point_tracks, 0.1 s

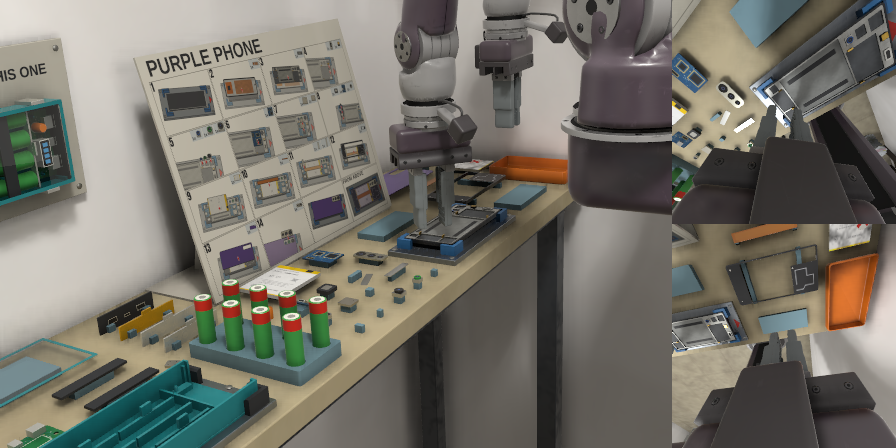R 265 -163 1301, 8 95 30, 56 -29 78, 12. L 126 -10 1101, 7 95 32, 98 -12 15, 23. Base. Camera 394, -7 -95 -31
0: (505.4, 38.6, 1.265)
1: (502.5, 119.5, 1.289)
2: (510.7, 115.5, 1.314)
10: (428.2, 124.9, 1.063)
11: (447.4, 213.1, 1.104)
12: (415.8, 217.2, 1.098)
base: (0.000, 0.000, 0.000)

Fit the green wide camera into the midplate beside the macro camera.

0: (505.5, 38.6, 1.265)
1: (502.5, 119.5, 1.289)
2: (510.7, 115.5, 1.314)
10: (424.1, 129.1, 1.040)
11: (444.7, 219.7, 1.078)
12: (411.3, 222.4, 1.078)
